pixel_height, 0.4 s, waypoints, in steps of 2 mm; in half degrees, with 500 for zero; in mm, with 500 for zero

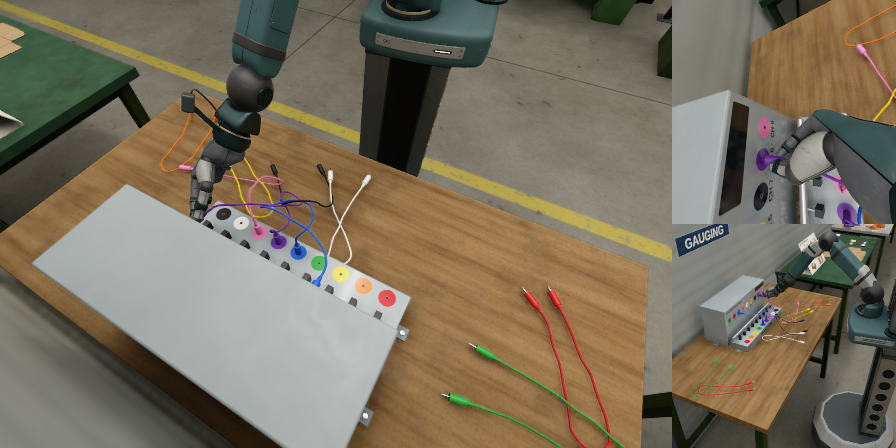R -248 464 324, -11 34 -93, -61 72 34, 0, tips 17 37 124, 16 57 125, 6 43 68. Camera 1447, -1 83 55, 100 1 0

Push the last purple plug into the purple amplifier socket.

R193218493501500500500t502524489i504477489m500500496
